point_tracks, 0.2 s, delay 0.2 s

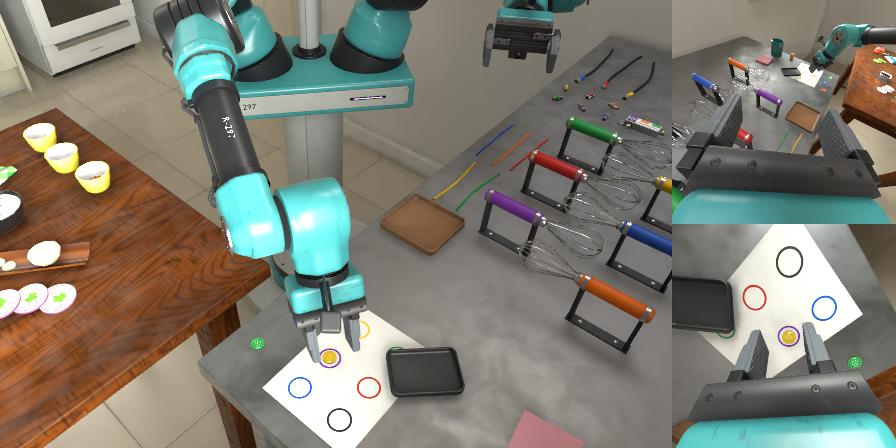R -5 161 749, 12 92 38, -95 22 -22, 44. L 312 -285 936, -26 78 -57, -96 -17 21, 94. Camera 1476, 0 -73 -68
0: (319.8, 262.9, 0.704)
1: (353.8, 335.2, 0.756)
2: (308.7, 347.7, 0.742)
10: (522.9, 15.6, 1.004)
11: (484.2, 52.3, 0.948)
12: (553.5, 59.1, 0.924)

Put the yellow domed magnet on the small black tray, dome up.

0: (319.7, 266.6, 0.708)
1: (353.6, 338.5, 0.760)
2: (308.7, 350.9, 0.746)
10: (523.0, 15.5, 1.004)
11: (484.2, 52.3, 0.948)
12: (553.5, 59.0, 0.924)
